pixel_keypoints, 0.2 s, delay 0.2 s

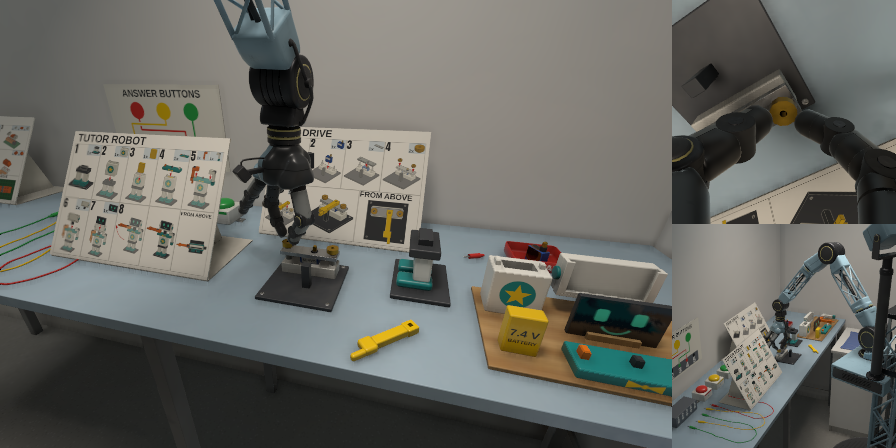R -99 13 635, -4 90 44, -68 -34 64, 17, tips 0 -21 176, 30 125 157, 0 19 178, -30 125 157. Base. Camera 369, 0 -91 -41

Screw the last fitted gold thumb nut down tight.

R450423507461509521441507481t500500500i500500500m500499500r500500500
